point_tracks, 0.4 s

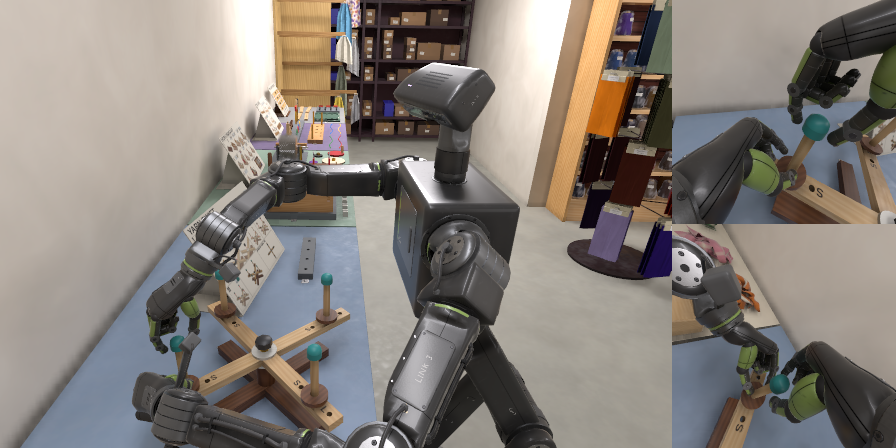R -299 222 809, -2 91 41, -83 22 -51, 20, tips 15 23 125, 15 71 125, 6 44 74, -10 40 66, -21 39 60. L -306 304 830, 11 25 96, 99 9 -14, 13, tips 15 -27 124, 15 -68 126, 6 -43 74, -10 -40 66, -21 -39 60. Base. Camera 772, 1 -91 -42
0: (166.9, 287.2, 0.760)
1: (186.7, 337.6, 0.819)
2: (165.2, 345.1, 0.799)
3: (0.015, 0.023, 0.125)
4: (0.015, 0.071, 0.125)
5: (0.006, 0.044, 0.074)
6: (-0.010, 0.040, 0.066)
7: (-0.021, 0.039, 0.060)
10: (142.8, 387.8, 0.714)
11: (184.4, 381.9, 0.827)
12: (168.2, 379.5, 0.832)
13: (0.015, -0.027, 0.124)
14: (0.015, -0.068, 0.126)
15: (0.006, -0.043, 0.074)
16: (-0.010, -0.040, 0.066)
17: (-0.021, -0.039, 0.060)
base: (0.000, 0.000, 0.000)

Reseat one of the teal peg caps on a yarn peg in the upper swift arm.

0: (166.8, 287.5, 0.759)
1: (186.5, 338.0, 0.819)
2: (165.2, 345.4, 0.799)
4: (0.015, 0.070, 0.125)
6: (-0.010, 0.041, 0.065)
7: (-0.021, 0.039, 0.059)
10: (145.9, 388.2, 0.719)
11: (185.5, 382.1, 0.832)
12: (172.2, 380.0, 0.836)
13: (0.016, -0.034, 0.123)
14: (0.016, -0.062, 0.124)
15: (0.006, -0.043, 0.073)
16: (-0.010, -0.040, 0.065)
17: (-0.021, -0.039, 0.059)
